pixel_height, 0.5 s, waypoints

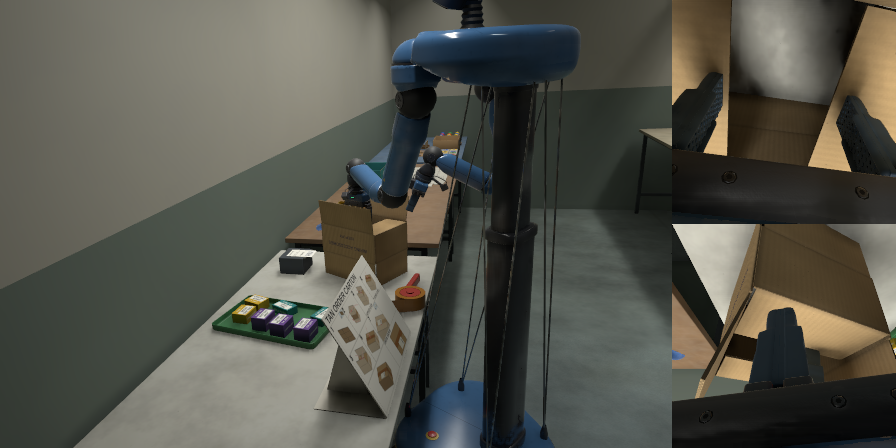R 255 562 1906, -38 91 14, -15 9 -98, 0. L 51 621 1953, 0 100 0, -71 0 70, 94. Base. Camera 850, -2 30 95, 100 7 0

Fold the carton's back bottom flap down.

R416198303456534505501 L358221227500500500501 B500500500
